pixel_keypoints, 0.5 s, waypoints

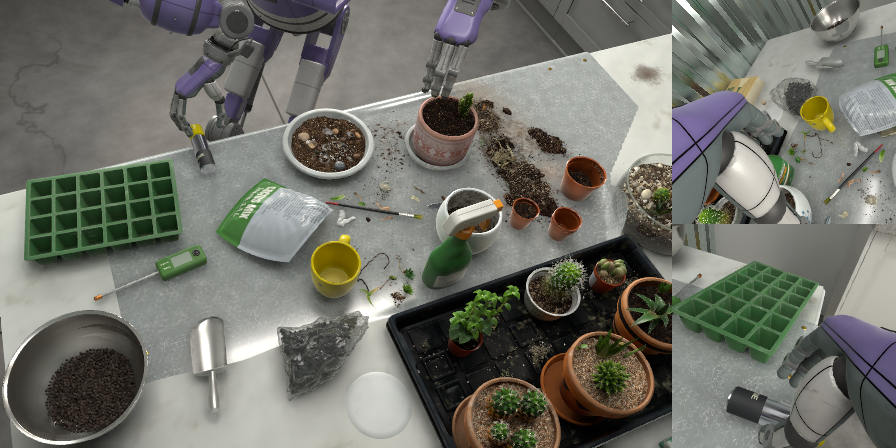R -272 -202 1189, 7 81 58, -93 27 -25, 49, tips 15 15 125, 21 79 126, 4 78 125, -12 79 122. L 177 -268 977, -7 55 83, 40 -75 53, 96, tips 15 12 123, 21 -106 124, 4 -106 125, -13 -107 122. Camera 973, 7 -55 -83

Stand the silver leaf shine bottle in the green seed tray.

R353303539379377535352387538t500501499i500498500m500499500r500499500 L620171500
